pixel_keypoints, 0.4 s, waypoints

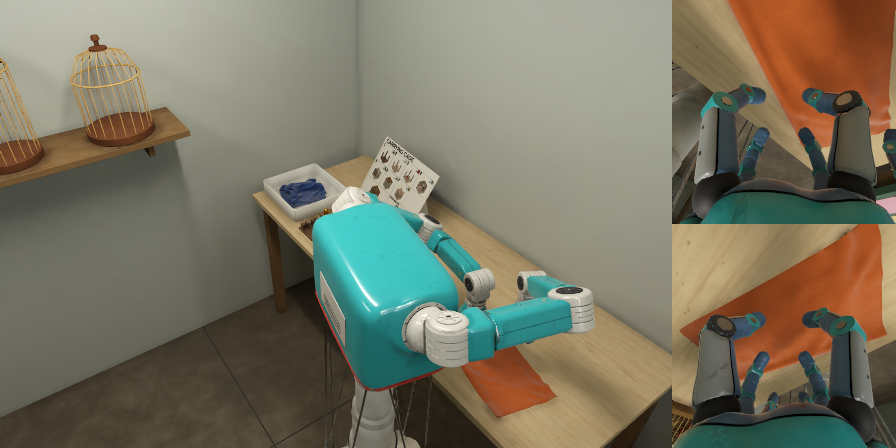R 567 340 1585, 2 81 59, -80 37 -47, 54, tips 0 -34 123, 34 0 123, 0 33 123, -34 0 123. L 419 339 1602, 2 81 59, 78 -38 50, 54, tips 0 34 123, 34 0 123, 0 -34 123, -34 0 123. Base. Camera 1353, -2 -81 -59

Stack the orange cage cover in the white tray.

R674639541671669540663687538t500500500i500500500m500500500r499500500 L633655512632683513624704509t500500500i500500500m500500500r500500500 B500500500
